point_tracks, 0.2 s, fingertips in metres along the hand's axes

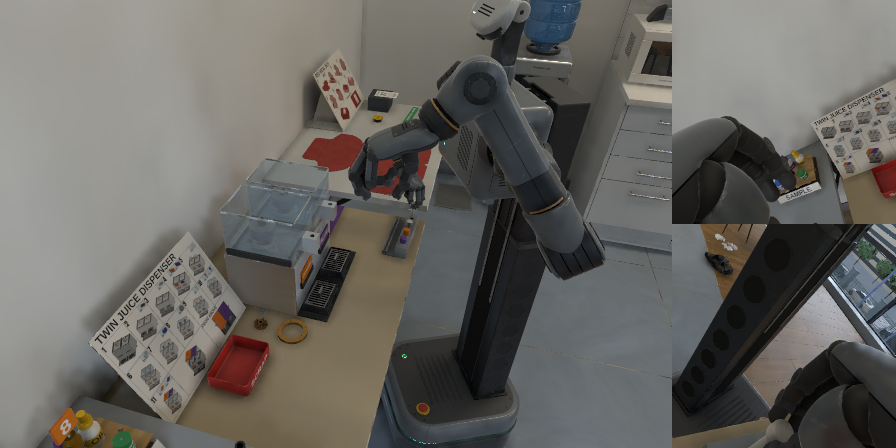R 282 -76 1803, 2 84 54, 48 46 -74, 13, tips 17 31 123, 25 61 125, 6 60 124, -13 40 62. L 75 -57 811, -10 80 59, 99 8 6, 34, tips 16 -21 123, 26 -72 125, 6 -72 124, -13 -40 67. Base. Camera 1115, 1 -81 -59
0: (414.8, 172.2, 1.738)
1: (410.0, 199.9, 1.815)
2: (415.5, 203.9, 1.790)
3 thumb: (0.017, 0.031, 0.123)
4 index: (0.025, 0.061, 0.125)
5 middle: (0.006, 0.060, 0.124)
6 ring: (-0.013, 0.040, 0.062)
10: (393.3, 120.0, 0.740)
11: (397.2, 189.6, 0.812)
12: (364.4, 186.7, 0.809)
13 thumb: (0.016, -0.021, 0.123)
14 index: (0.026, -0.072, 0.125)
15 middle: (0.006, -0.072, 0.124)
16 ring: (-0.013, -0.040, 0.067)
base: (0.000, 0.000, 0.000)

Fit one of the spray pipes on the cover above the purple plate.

0: (414.9, 171.6, 1.736)
1: (411.2, 200.2, 1.808)
2: (414.5, 202.6, 1.793)
3 thumb: (0.018, 0.043, 0.120)
4 index: (0.024, 0.053, 0.123)
5 middle: (0.006, 0.054, 0.122)
6 ring: (-0.013, 0.040, 0.059)
10: (393.0, 120.0, 0.740)
11: (397.0, 189.5, 0.812)
12: (364.2, 186.6, 0.809)
14 index: (0.026, -0.072, 0.124)
16 ring: (-0.013, -0.040, 0.066)
